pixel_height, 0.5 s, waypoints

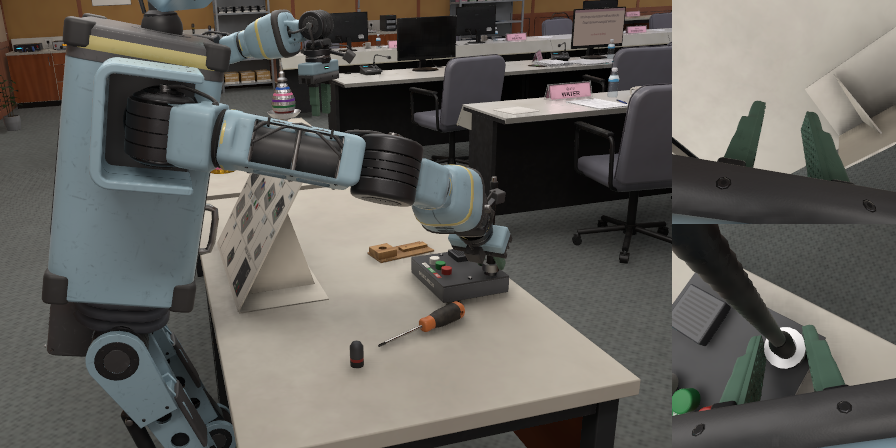R 303 540 1286, 37 74 56, 84 -1 -55, 34. L -49 277 1693, 1 100 0, -57 1 -82, 34. Base. Camera 608, -1 33 94, 100 4 0

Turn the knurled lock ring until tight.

R489260067500550501466 L320109331 B500500500
